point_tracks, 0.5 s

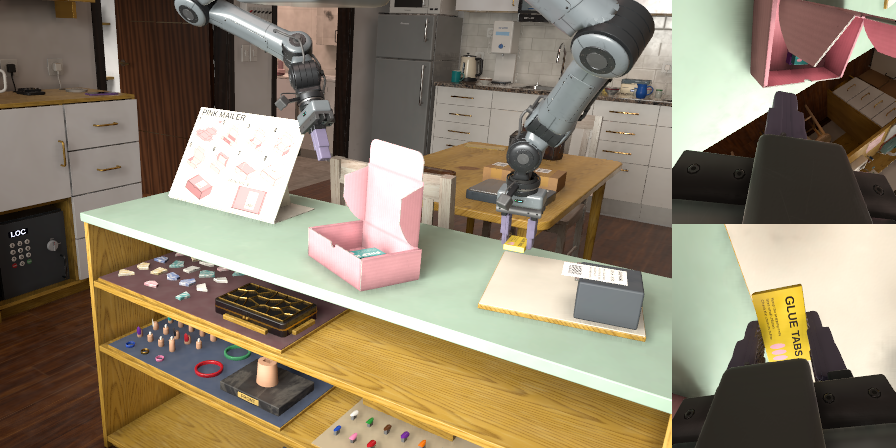R 404 35 1352, 6 88 47, 88 18 -45, 43. L -29 -165 1459, 23 96 -18, 43 -27 -86, 0. Base. Camera 509, 4 -95 -30
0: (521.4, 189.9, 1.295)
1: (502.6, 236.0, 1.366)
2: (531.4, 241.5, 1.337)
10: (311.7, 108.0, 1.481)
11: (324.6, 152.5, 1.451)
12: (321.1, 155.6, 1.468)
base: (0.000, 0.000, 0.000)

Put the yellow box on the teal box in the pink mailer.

0: (488.6, 174.3, 1.226)
1: (475.4, 224.1, 1.296)
2: (499.0, 229.8, 1.265)
10: (311.6, 108.1, 1.480)
11: (324.5, 152.7, 1.450)
12: (321.0, 155.7, 1.467)
